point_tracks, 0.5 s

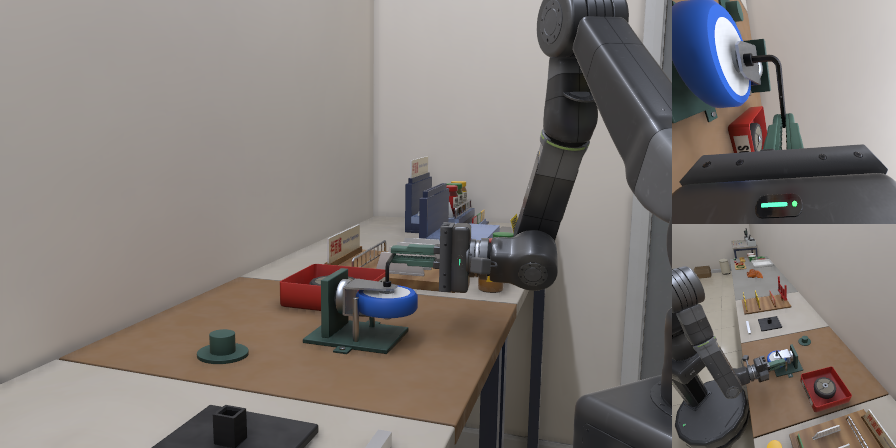R 107 52 1167, -97 -4 26, 0 -99 -17, 6. Base. Camera 375, -1 -99 -17
0: (468.2, 257.2, 1.136)
1: (397.3, 260.6, 1.169)
2: (397.5, 246.1, 1.165)
base: (0.000, 0.000, 0.000)

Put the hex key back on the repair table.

0: (471.4, 258.2, 1.131)
1: (400.5, 259.7, 1.167)
2: (400.7, 248.3, 1.163)
